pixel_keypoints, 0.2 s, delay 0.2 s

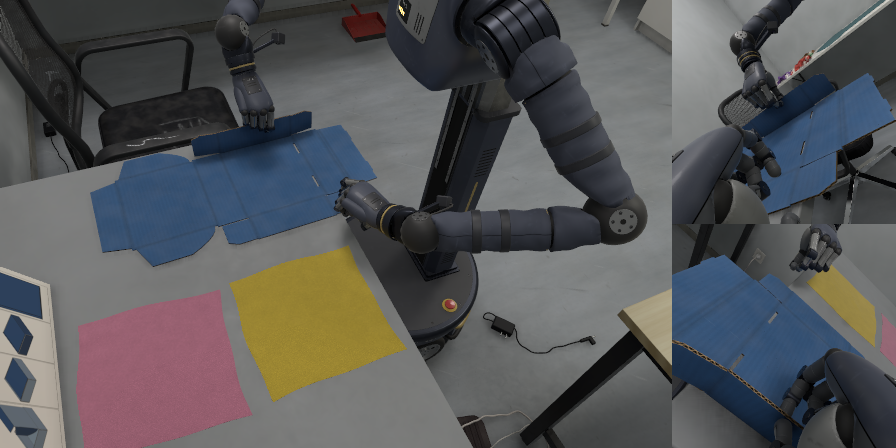R -172 -223 1194, -5 64 77, 48 69 -54, 0, tips 18 37 106, 20 51 108, 7 45 63, -10 43 56, -22 42 51. L 31 -31 1071, -38 25 89, 54 84 0, 21, tips 17 -22 107, 17 -72 108, 6 -44 74, -10 -40 66, -22 -39 60. Base. Camera 1633, 6 -64 -77

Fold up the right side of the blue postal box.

R434290507434350507438358507t501511494i502488492m500500500r500500500l500500500 L539451500520491500507462500t500500500i500499500m500500500r500500500l501500499 B500500500
